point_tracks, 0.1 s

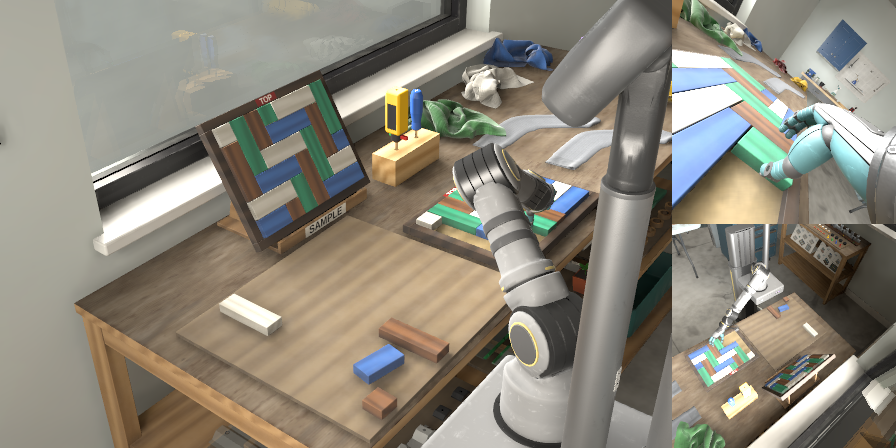R 434 -22 1761, 9 63 77, 58 -66 47, 51, tips 12 7 105, 18 71 106, 4 71 105. Base. Camera 959, -3 -85 -52
0: (542.1, 175.2, 1.668)
1: (528.6, 223.6, 1.745)
2: (544.0, 201.9, 1.778)
3: (0.012, 0.007, 0.105)
4: (0.018, 0.071, 0.106)
5: (0.004, 0.071, 0.105)
base: (0.000, 0.000, 0.000)

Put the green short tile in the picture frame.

0: (534.1, 167.5, 1.629)
1: (520.9, 218.2, 1.703)
2: (537.8, 196.9, 1.736)
3: (0.012, 0.007, 0.104)
4: (0.017, 0.072, 0.106)
5: (0.004, 0.072, 0.105)
